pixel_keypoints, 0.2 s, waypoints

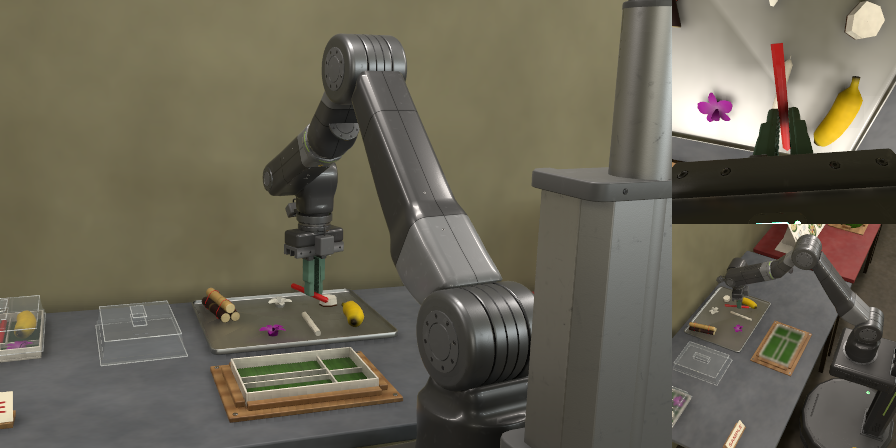R -44 127 1480, -2 98 21, 80 -11 59, 10. Base. Camera 504, 2 -98 -20

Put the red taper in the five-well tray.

R472516459469610458477606459 B501500500
